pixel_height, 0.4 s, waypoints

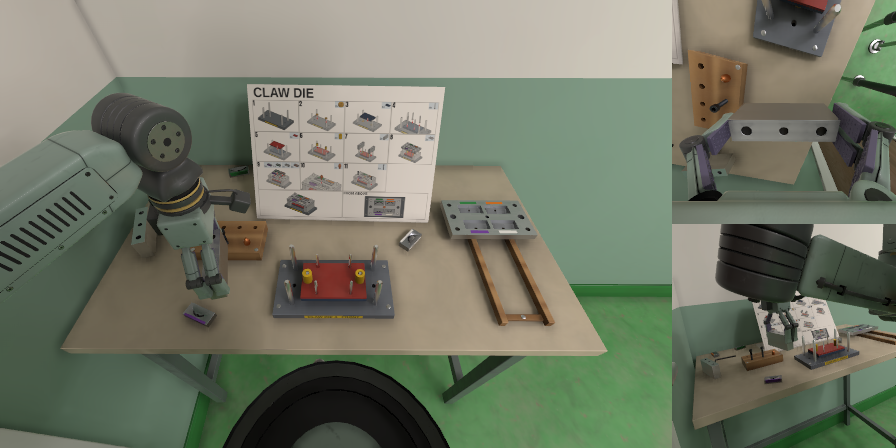R -205 418 280, 0 100 1, 23 1 -97, 110. Base. Head 0 49. Camera 543, 0 76 65, 100 0 0

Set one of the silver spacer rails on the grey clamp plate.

R283247143500526499488 B500500500
